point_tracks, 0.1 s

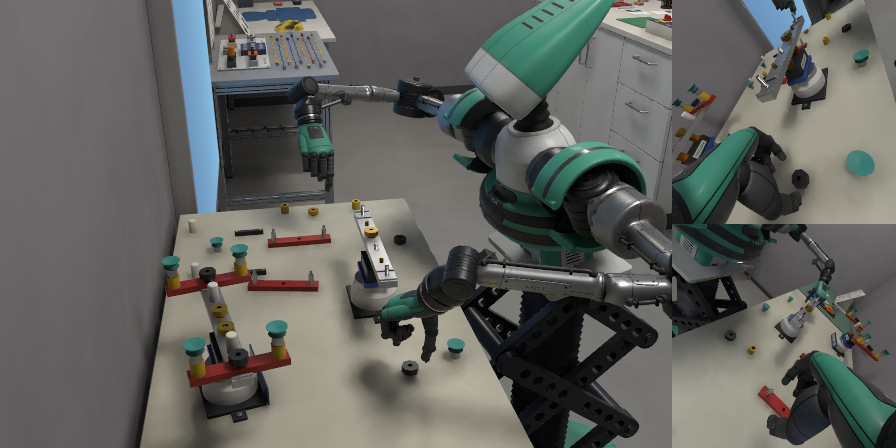R -28 -102 1689, 3 90 44, 29 41 -86, 29, tips 15 16 124, 15 77 126, 7 44 74, -10 40 66, -21 39 59. L 128 210 1216, 3 90 44, 71 29 -64, 31, tips 15 -15 125, 15 -78 126, 6 -43 74, -10 -40 66, -21 -39 60. Base. Camera 786, -3 -90 -44
0: (321.3, 132.0, 1.637)
1: (320.2, 176.5, 1.710)
2: (326.0, 183.8, 1.668)
3: (0.015, 0.016, 0.124)
4: (0.015, 0.077, 0.126)
5: (0.007, 0.044, 0.074)
6: (-0.010, 0.040, 0.066)
7: (-0.021, 0.039, 0.059)
10: (411.1, 285.6, 1.163)
11: (421.4, 351.5, 1.200)
12: (398.3, 339.5, 1.232)
13: (0.015, -0.015, 0.125)
14: (0.015, -0.078, 0.126)
15: (0.006, -0.043, 0.074)
16: (-0.010, -0.040, 0.066)
17: (-0.021, -0.039, 0.060)
base: (0.000, 0.000, 0.000)

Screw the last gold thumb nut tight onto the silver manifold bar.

0: (315.0, 134.7, 1.692)
1: (314.2, 177.6, 1.766)
2: (319.5, 184.8, 1.724)
4: (0.015, 0.078, 0.126)
5: (0.007, 0.043, 0.073)
6: (-0.010, 0.041, 0.066)
10: (410.9, 285.7, 1.163)
11: (421.2, 351.6, 1.200)
12: (398.2, 339.7, 1.232)
15: (0.006, -0.044, 0.074)
